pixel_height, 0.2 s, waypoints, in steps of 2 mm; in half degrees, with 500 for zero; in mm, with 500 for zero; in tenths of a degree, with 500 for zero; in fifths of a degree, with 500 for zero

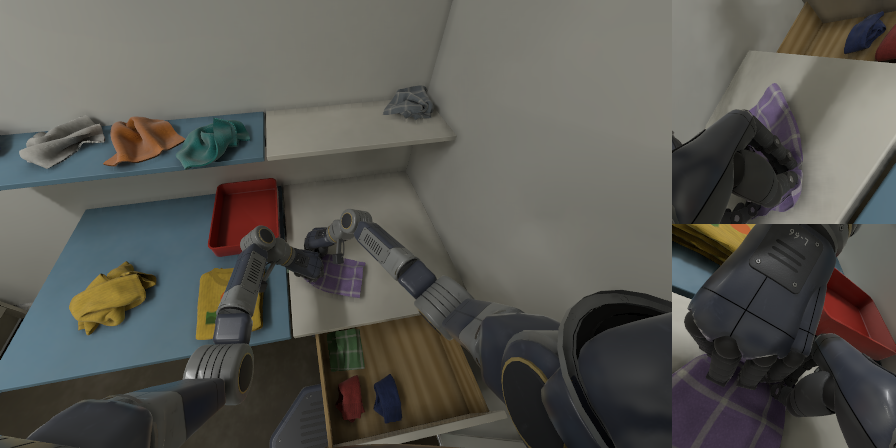R -64 744 438, -1 100 2, -98 -2 21, 0, tips 18 44 124, 20 59 124, 8 52 126, -13 51 121, -27 53 109. L -76 744 360, 9 98 16, -98 5 21, 0, tips 14 -32 123, 21 -46 124, 5 -46 125, -12 -47 122, -27 -49 109. Base. Head -10 52. Camera 1519, 0 79 61, 100 0 0

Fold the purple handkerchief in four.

R317257385499500499500t503536478i500481492m498487494r500500500l500500500 L312278386499500500500t506462481i498520489m500510494r500500500l500500500 B500500500
